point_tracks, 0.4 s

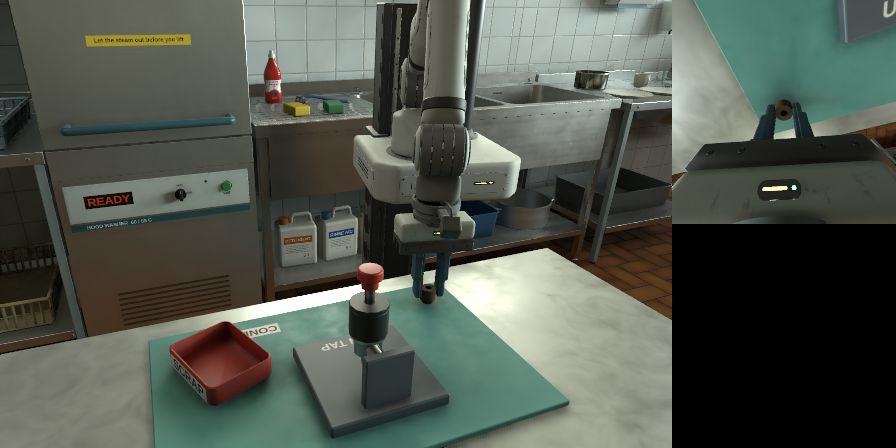R 146 100 779, 0 91 41, -99 5 -11, 24. Base. Camera 439, 1 -91 -40
0: (433.7, 216.9, 0.730)
1: (440.9, 285.7, 0.782)
2: (413.7, 287.5, 0.776)
base: (0.000, 0.000, 0.000)

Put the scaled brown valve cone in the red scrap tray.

0: (432.8, 214.7, 0.727)
1: (438.2, 284.1, 0.778)
2: (414.8, 285.6, 0.774)
